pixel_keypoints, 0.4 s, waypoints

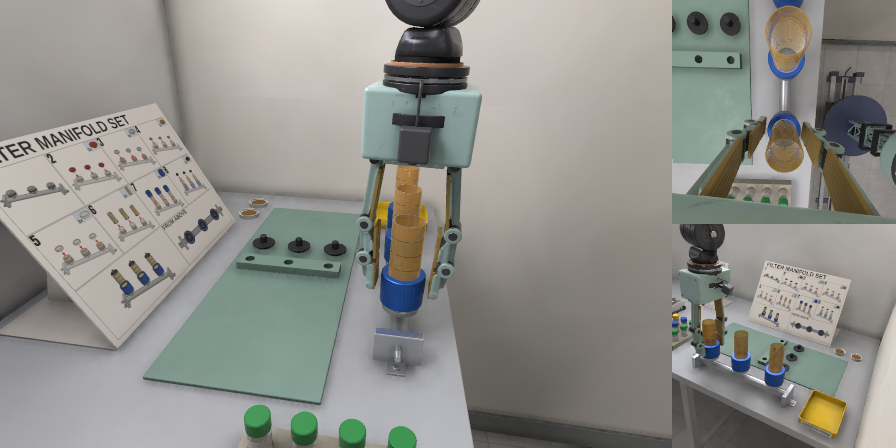R 91 66 525, -2 90 43, 96 13 -23, 70. Camera 389, 2 -90 -43

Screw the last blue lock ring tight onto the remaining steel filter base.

R575446500536580449594562549
